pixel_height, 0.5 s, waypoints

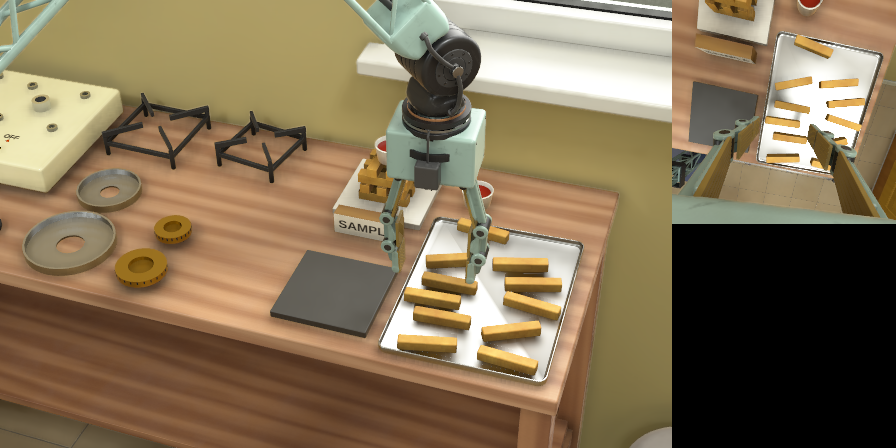R 97 1045 1231, 0 100 0, 96 0 -28, 95. Base. Camera 1131, -3 62 78, 100 4 0

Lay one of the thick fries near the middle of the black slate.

R433284040500501500499 B500500500
